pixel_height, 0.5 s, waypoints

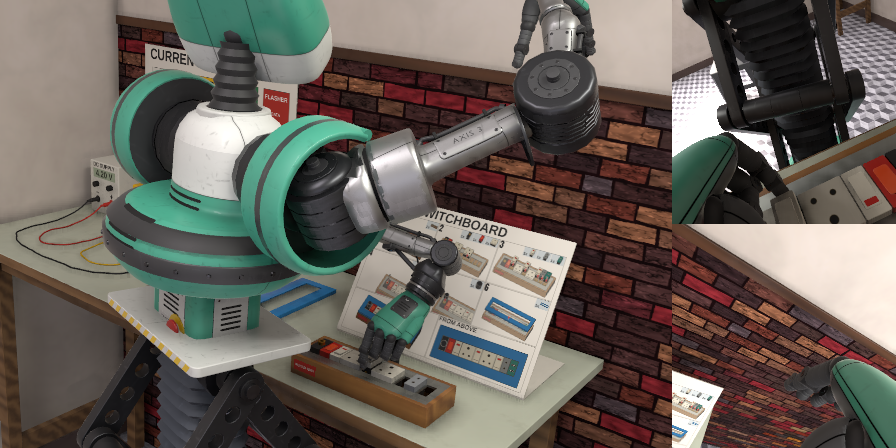R 331 137 1312, 0 100 0, 80 0 60, 96, tips 15 -12 123, 21 106 124, 4 106 125, -13 107 122, -28 104 102. L 107 681 1344, -24 96 17, 59 0 81, 25, tips 15 -18 124, 15 -71 125, 7 -45 63, -10 -42 56, -22 -42 51. Base. Camera 744, 2 31 95, 100 -6 0

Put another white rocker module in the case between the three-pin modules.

R542059606500500500500 L371362053500499500485t500481496i503518495m500500500r500500500l500500500 B500500500
